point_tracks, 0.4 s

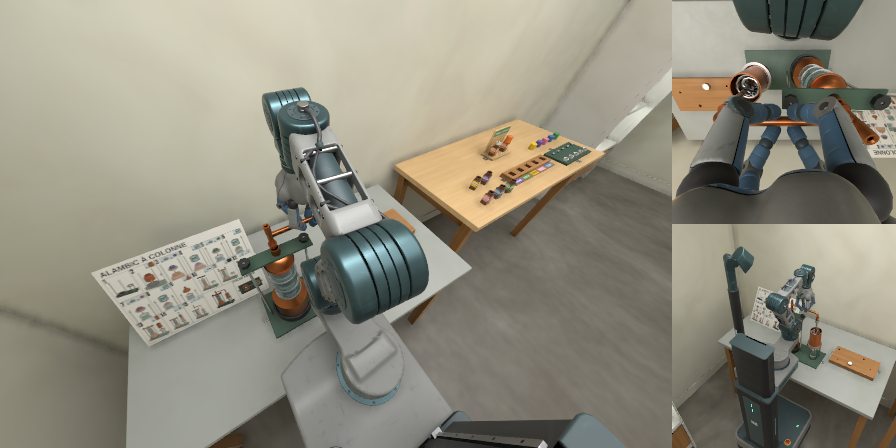R -78 -11 570, 0 66 75, -97 -19 18, 19, tips 0 -19 156, 19 0 157, 0 20 156, -20 0 157. Base. Camera 837, 0 -67 -75
0: (298.2, 180.5, 0.480)
1: (311.5, 220.0, 0.566)
2: (297.0, 217.1, 0.573)
3: (0.000, -0.019, 0.156)
4: (0.019, 0.000, 0.157)
5: (0.000, 0.020, 0.156)
6: (-0.020, 0.000, 0.157)
base: (0.000, 0.000, 0.000)

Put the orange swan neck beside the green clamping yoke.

0: (299.0, 184.2, 0.488)
1: (309.3, 222.1, 0.575)
2: (300.3, 220.3, 0.579)
3: (0.000, -0.007, 0.150)
4: (-0.002, 0.000, 0.146)
5: (-0.001, 0.000, 0.145)
6: (0.002, 0.000, 0.145)
